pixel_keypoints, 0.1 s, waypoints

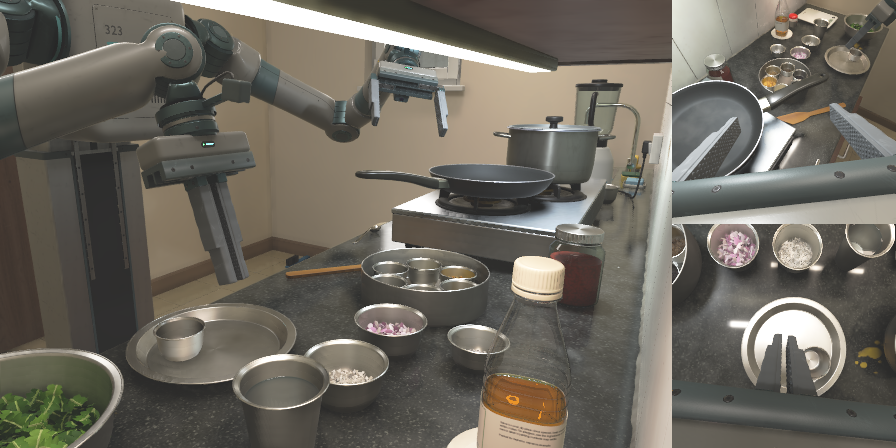R -125 58 580, 27 96 4, -62 20 -76, 7. L 147 -202 968, -3 79 -61, -98 -14 -12, 128. Camera 300, 0 -97 -26

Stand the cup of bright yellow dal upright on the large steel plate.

R437420562471550567456560562 L569294500536340500607357500
